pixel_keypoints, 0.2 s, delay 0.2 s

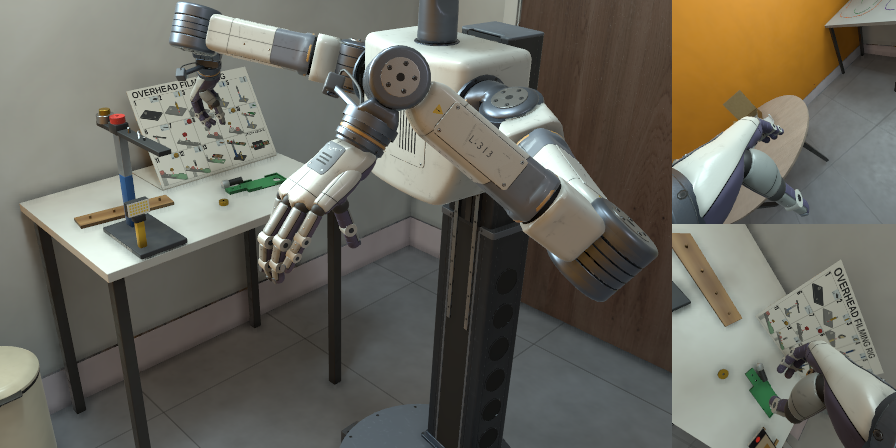R -325 -278 1938, 40 82 41, -72 0 70, 35, tips 15 22 124, 24 72 125, 6 72 125, -10 40 66, -22 39 60. L -29 33 849, 0 90 45, 84 -24 48, 96, tips 15 12 123, 21 -106 124, 4 -106 125, -13 -107 122, -28 -104 102. Base. Camera 841, 0 -90 -45

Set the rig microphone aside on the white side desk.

R369335548390395540383392547t500500500i499500500m500500500l500500500 L473399500 B500500500
